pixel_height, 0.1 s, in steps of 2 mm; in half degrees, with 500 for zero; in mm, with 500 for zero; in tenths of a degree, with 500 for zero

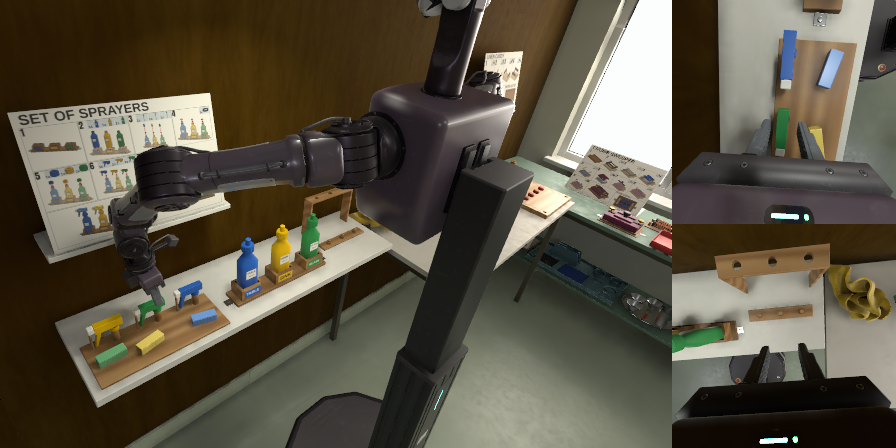R 190 639 1268, -13 98 13, 72 0 70, 40. L -378 787 798, 7 98 18, 70 8 -71, 37. Base. Camera 1691, 7 53 84, 99 -13 0

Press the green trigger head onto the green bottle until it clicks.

R365187526 L154294452 B500500500
